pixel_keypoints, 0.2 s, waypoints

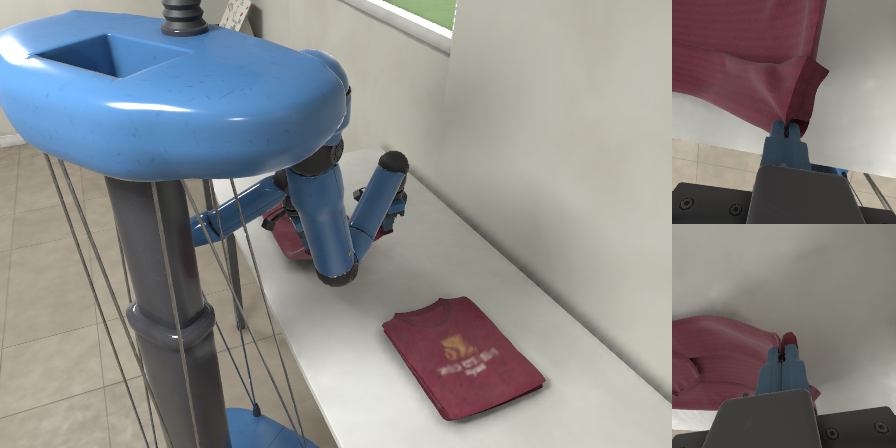R 144 2 1531, -1 68 73, 37 69 -63, 5. L -76 51 1453, 17 70 69, 39 60 -70, 3. Base. Camera 1050, 2 -83 -56

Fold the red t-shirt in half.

R552442492547482493550488497 L459466491473517493469506496 B500500500
